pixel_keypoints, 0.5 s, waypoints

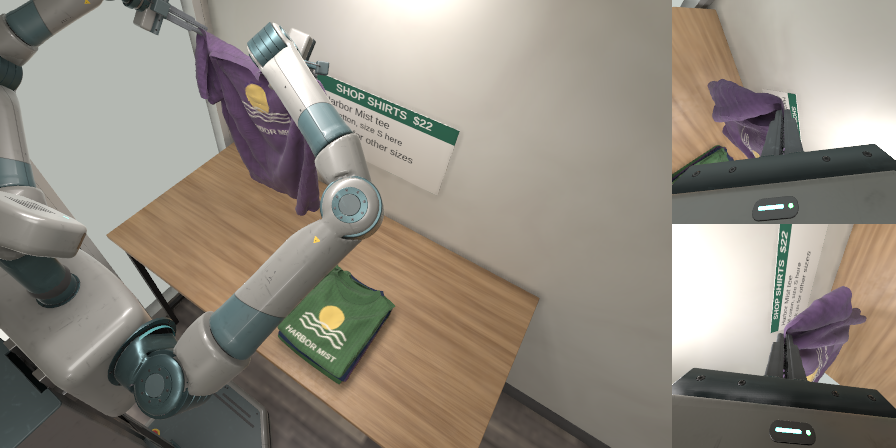R -64 -363 977, 21 -15 96, -41 88 23, 3. L -378 -544 1101, 56 4 83, 42 -88 -24, 3. Base. Camera 1319, 4 -63 -78

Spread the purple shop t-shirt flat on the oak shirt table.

R456260515473269513469287514 L325178516366201514363217515 B502502501
